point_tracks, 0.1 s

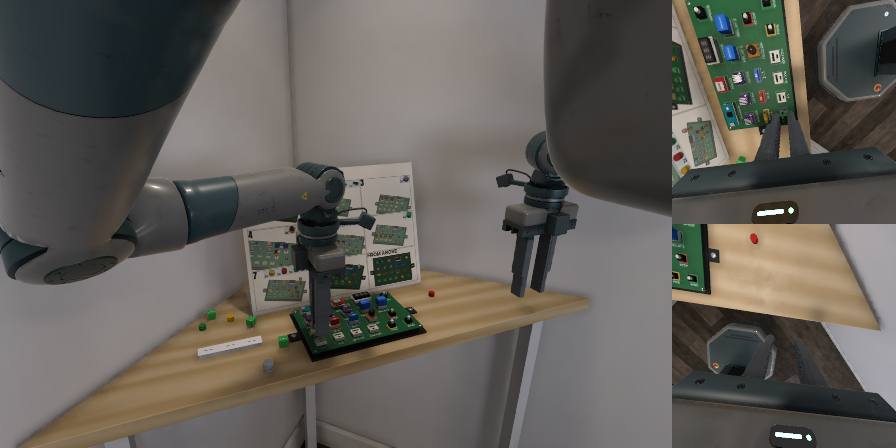R 372 122 724, 0 95 32, 93 -12 34, 40. L -29 184 682, 0 95 32, 36 30 -88, 14. Base. Camera 449, 0 -95 -32
0: (537.6, 227.5, 0.685)
1: (515.1, 288.7, 0.714)
2: (538.4, 283.3, 0.734)
10: (318.1, 263.9, 0.643)
11: (322.2, 328.9, 0.667)
12: (316.2, 318.8, 0.697)
base: (0.000, 0.000, 0.000)

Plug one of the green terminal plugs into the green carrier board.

0: (537.6, 227.6, 0.685)
1: (515.1, 288.7, 0.714)
2: (538.4, 283.3, 0.734)
10: (318.1, 269.9, 0.645)
11: (320.9, 332.2, 0.675)
12: (317.4, 326.2, 0.693)
